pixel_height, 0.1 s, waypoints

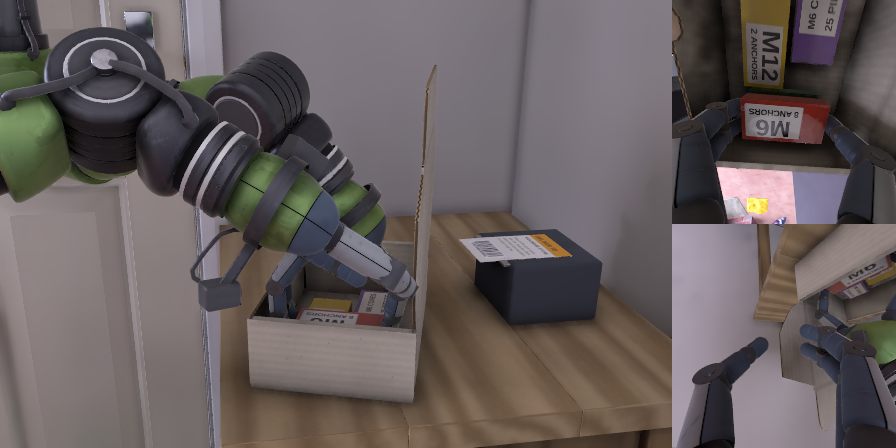R 34 213 501, 64 62 45, -58 0 82, 34, tips 0 -26 146, 12 25 147, -12 25 147. L 3 322 624, 1 100 8, 98 0 -18, 83, tips 0 50 145, 12 -50 146, -12 -49 146. Base. Camera 377, 0 33 95, 100 0 0

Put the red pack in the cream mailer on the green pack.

R377270164501501499499t500500500i500499499m500499500 L337331045500499500507t500504500i500496500m500496500 B500501500
